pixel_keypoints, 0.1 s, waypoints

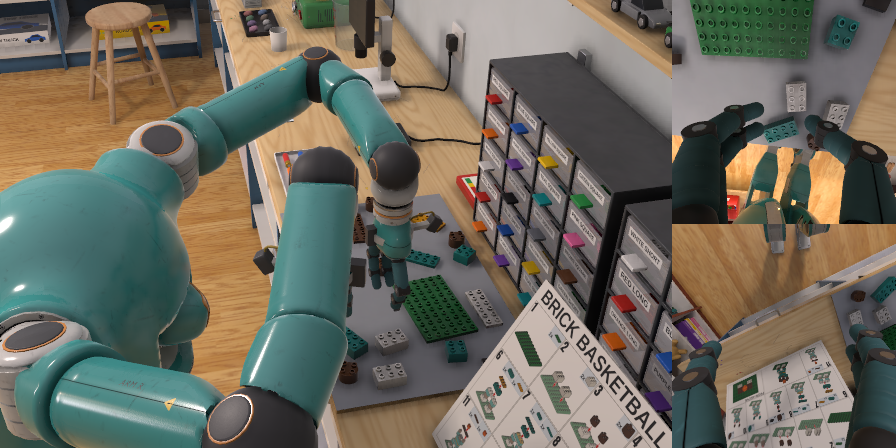R -11 147 986, 1 82 57, 18 -56 81, 126, tips 0 -75 146, 12 74 147, -12 74 147. L 87 108 1326, 0 82 57, 29 54 -79, 41, tips 0 30 146, 12 -28 147, -12 -28 147. Base. Camera 955, -1 -82 -57

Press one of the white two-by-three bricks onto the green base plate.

R489561500479743500501620500 L559529497565633500550602496t500499500i500500500m500500500 B500500500
